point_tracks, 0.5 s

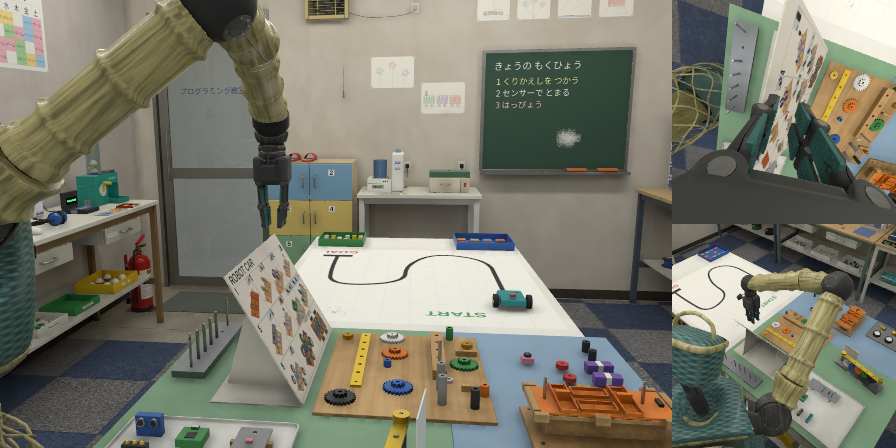R -146 -12 1370, 1 98 19, 99 2 -13, 24. Base. Camera 1309, -1 -98 -18
0: (271.5, 166.8, 1.348)
1: (263.9, 217.6, 1.373)
2: (282.0, 217.9, 1.368)
base: (0.000, 0.000, 0.000)

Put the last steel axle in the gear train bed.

0: (331.5, 179.1, 1.299)
1: (322.6, 231.6, 1.324)
2: (341.7, 231.9, 1.318)
